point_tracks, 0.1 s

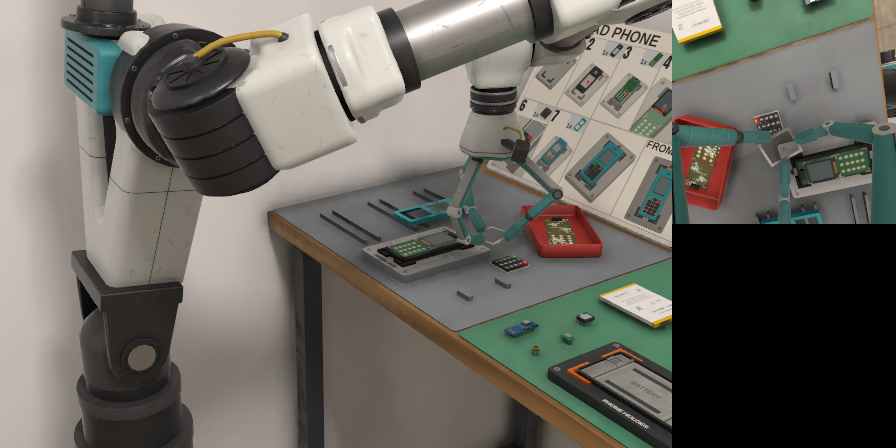R 212 39 1239, 4 92 38, -97 -6 24, 36, tips 0 -24 167, 19 11 167, -23 14 167. Camera 537, -1 -92 -39
0: (490.5, 168.9, 1.193)
1: (508.8, 252.4, 1.233)
2: (467.9, 249.9, 1.246)
3: (0.000, -0.024, 0.167)
4: (0.019, 0.011, 0.167)
5: (-0.023, 0.014, 0.167)

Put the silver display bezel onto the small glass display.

0: (448.6, 164.0, 1.213)
1: (461.2, 247.5, 1.250)
2: (433.1, 243.4, 1.266)
3: (0.000, -0.016, 0.163)
4: (0.013, 0.008, 0.165)
5: (-0.014, 0.005, 0.162)
